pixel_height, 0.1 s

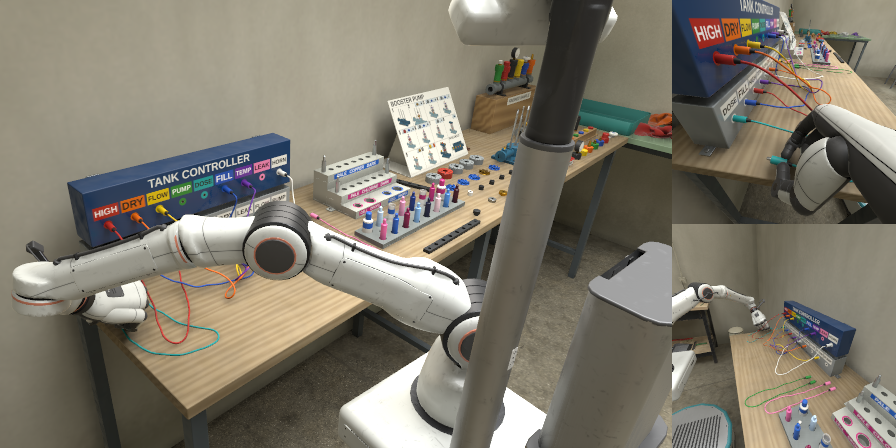R -447 730 914, -32 86 41, 79 0 62, 0, tips 25 52 154, 26 80 156, 9 63 89, -14 59 80, -31 59 73. Base. Camera 746, 3 46 89, 100 -6 0

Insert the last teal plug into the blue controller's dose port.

R115312032500500500500t500505499i501494497m500501499r500501499l501500500 B500500500
